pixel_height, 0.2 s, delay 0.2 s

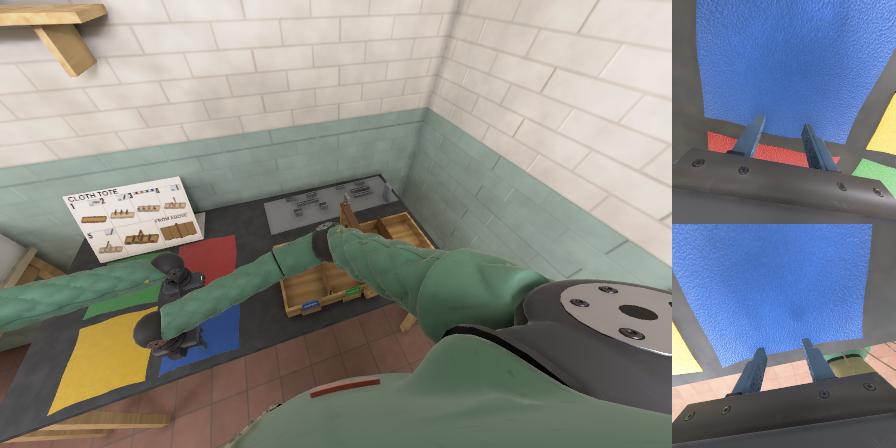R -453 815 179, 0 100 0, 95 0 31, 49. L -514 816 359, 0 100 -1, -95 0 -32, 52. Base. Head -20 48. Camera 864, 1 75 66, 100 -1 0

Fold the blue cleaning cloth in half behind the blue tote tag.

R193348047500500500500 L197295047500500500500 B500500500
